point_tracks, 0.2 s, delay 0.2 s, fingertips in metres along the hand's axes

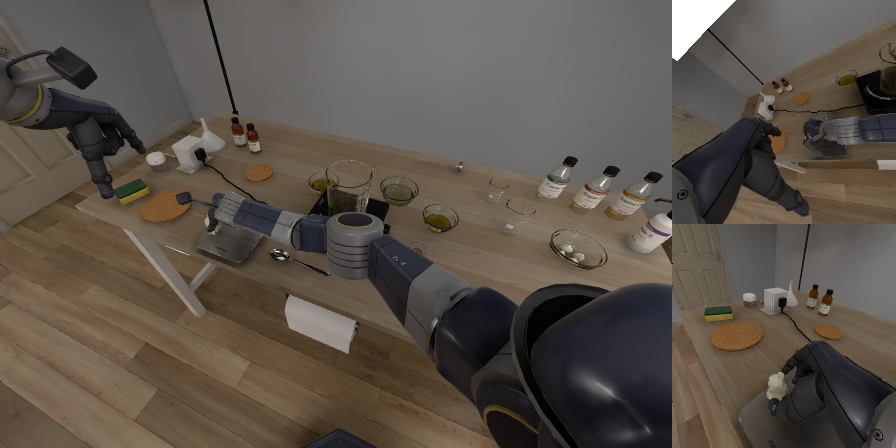R -361 -9 789, -54 55 63, -12 -79 60, 25, tips 15 19 124, 15 75 126, 6 44 74, -10 40 66, -22 39 60. L -343 -92 439, 1 68 73, 7 73 -68, 72, tips 15 12 123, 15 -106 124, 6 -44 74, -10 -40 66, -21 -39 60. Camera 631, 0 -69 -72
0: (222.7, 194.3, 0.714)
1: (209.9, 226.1, 0.776)
2: (212.3, 213.8, 0.803)
3 thumb: (0.015, 0.019, 0.124)
4 index: (0.015, 0.075, 0.126)
5 middle: (0.006, 0.044, 0.074)
6 ring: (-0.010, 0.040, 0.066)
7 little: (-0.022, 0.039, 0.060)
10: (69.8, 88.9, 0.352)
11: (109.5, 184.1, 0.408)
12: (135.7, 150.7, 0.470)
13 thumb: (0.015, 0.012, 0.123)
14 index: (0.015, -0.106, 0.124)
15 middle: (0.006, -0.044, 0.074)
16 ring: (-0.010, -0.040, 0.066)
17 little: (-0.021, -0.039, 0.060)

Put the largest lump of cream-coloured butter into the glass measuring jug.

0: (221.8, 196.2, 0.718)
1: (209.3, 226.6, 0.783)
2: (211.3, 216.4, 0.805)
3 thumb: (0.015, 0.024, 0.124)
4 index: (0.015, 0.069, 0.126)
5 middle: (0.006, 0.044, 0.075)
6 ring: (-0.010, 0.040, 0.067)
7 little: (-0.021, 0.039, 0.060)
10: (70.0, 88.8, 0.351)
11: (109.7, 184.0, 0.408)
12: (135.8, 150.6, 0.470)
14 index: (0.016, -0.106, 0.124)
15 middle: (0.006, -0.043, 0.075)
16 ring: (-0.010, -0.041, 0.066)
17 little: (-0.022, -0.039, 0.060)
